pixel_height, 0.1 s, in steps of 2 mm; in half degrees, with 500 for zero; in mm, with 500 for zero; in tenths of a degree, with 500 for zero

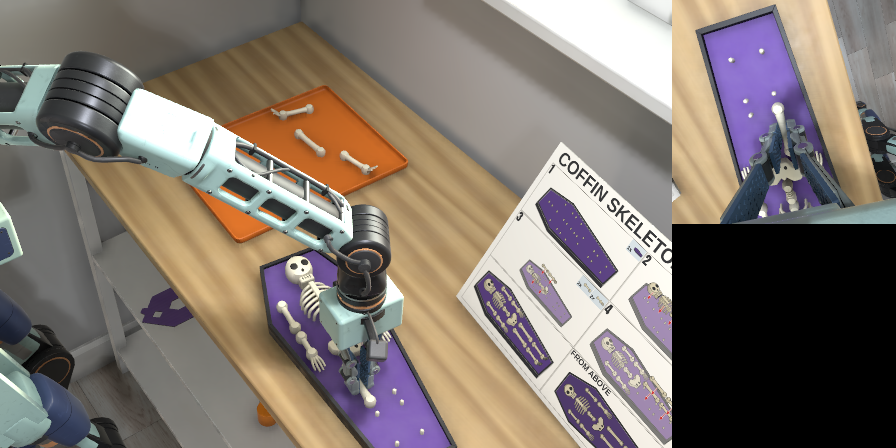R 41 1088 770, 1 100 0, -88 1 -47, 9. Base. Camera 1930, 0 71 70, 100 -1 0

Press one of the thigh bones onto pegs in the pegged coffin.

R358379418500500501491 B500500500
